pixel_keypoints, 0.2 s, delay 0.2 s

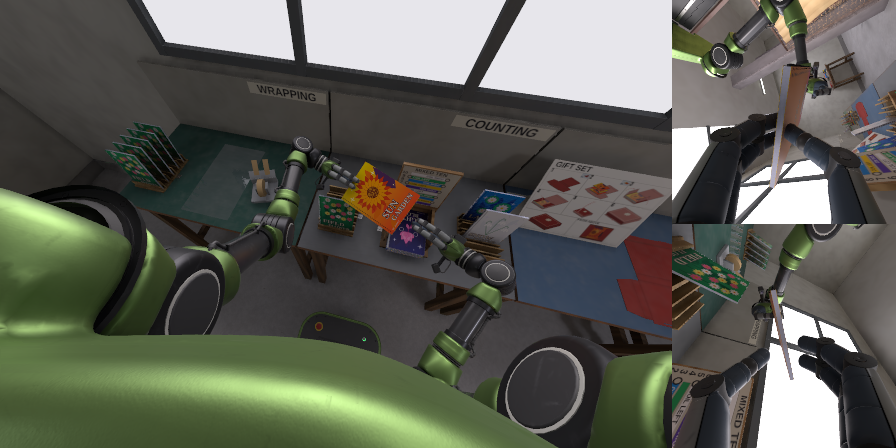R 244 5 668, -80 -59 14, -17 0 -99, 30, tips 0 -24 146, 12 23 146, -12 23 146. L 61 -131 731, 66 52 -54, 52 19 83, 0, tips 0 7 143, 12 -9 146, -12 -10 147. Base. Camera 1693, 0 -47 -88

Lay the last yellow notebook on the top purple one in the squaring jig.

R615536498578501498582502483i500500500m500500500 L494423506519444500516440501t500476486i500525486m500526486 B500500500
